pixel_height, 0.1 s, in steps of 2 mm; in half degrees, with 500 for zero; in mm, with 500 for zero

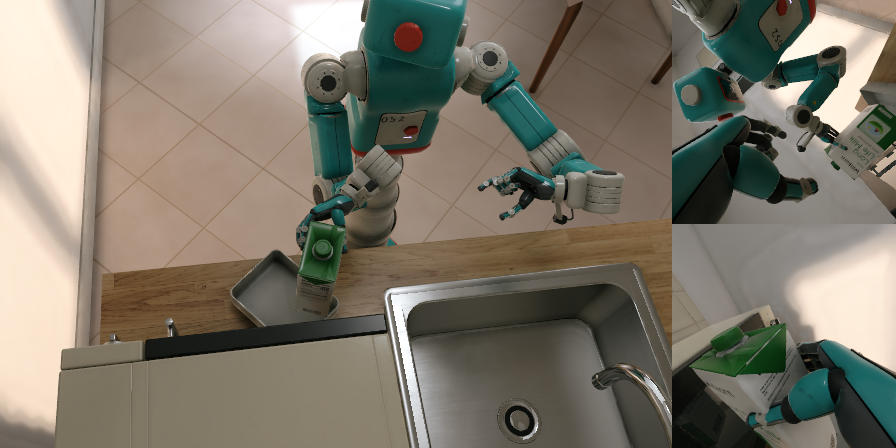R 31 901 444, -8 26 -96, -100 0 9, 54, tips 8 -4 82, 15 59 83, 3 60 83, -8 60 81, -19 69 67. L 301 851 507, -85 22 -48, 49 0 -87, 32, tips 10 -2 82, 10 -60 83, 4 -28 49, -7 -26 44, -14 -25 40. Camera 2053, 5 88 47, 100 -6 0

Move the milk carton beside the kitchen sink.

R352244574501471499485t502545493i499474495m500484498r501494500l500500500 L493200601500500500499t500500501i500500501m500500500r500500500l501500500
